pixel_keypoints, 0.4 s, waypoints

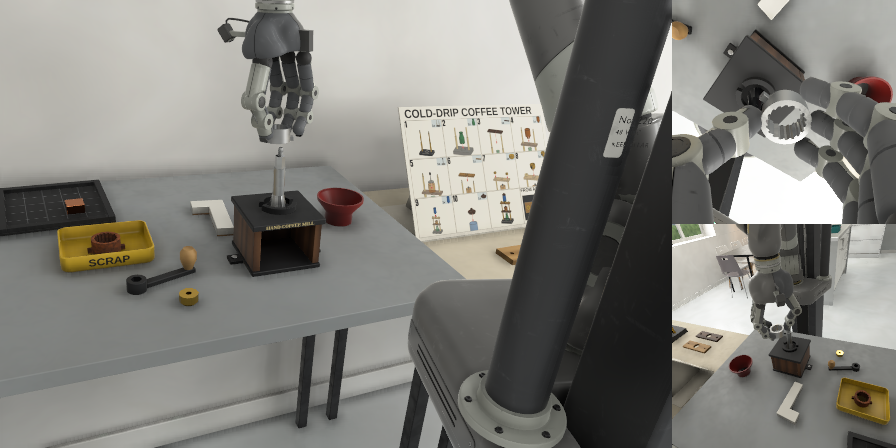R -99 -166 963, -3 91 41, 46 -35 82, 39, tips 0 -31 176, 30 22 177, 0 32 179, -30 22 177. Camera 491, 9 -90 -43

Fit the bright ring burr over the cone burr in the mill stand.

R442260457437381462451371451t500506498i500501500m500490497r500501500
